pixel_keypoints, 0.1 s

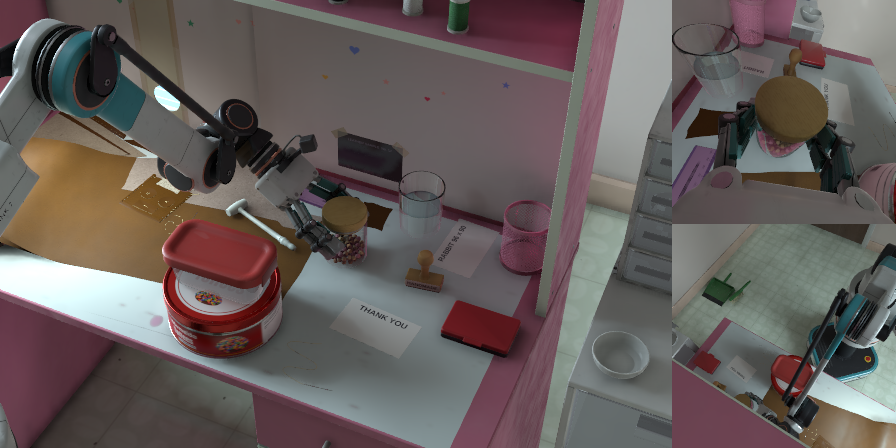R 10 11 1809, 73 68 10, -47 60 -64, 74. Camera 1289, -2 -74 -68

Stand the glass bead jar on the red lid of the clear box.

R451420490515473488492516493
